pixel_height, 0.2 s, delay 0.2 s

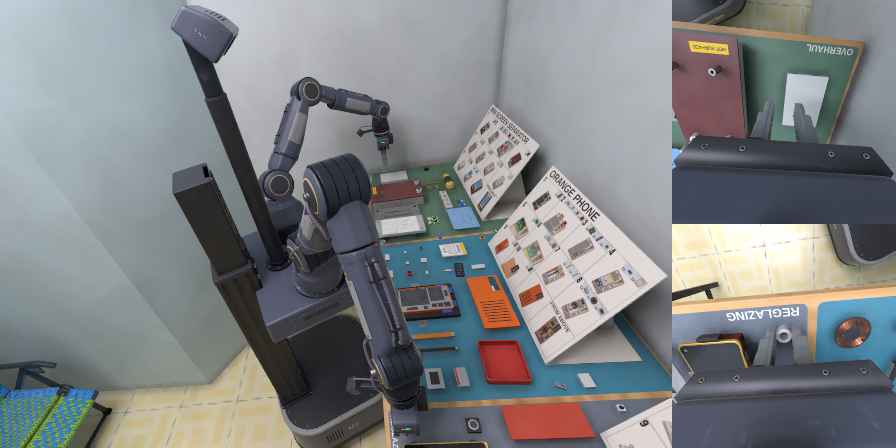R 5 751 319, 0 100 0, 4 0 100, 19. L 92 644 1328, 0 100 0, 4 0 100, 25. Base. Camera 766, -11 57 81, 98 19 0

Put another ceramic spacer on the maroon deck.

R405417026500500500481 L384160122500500500500 B500500500
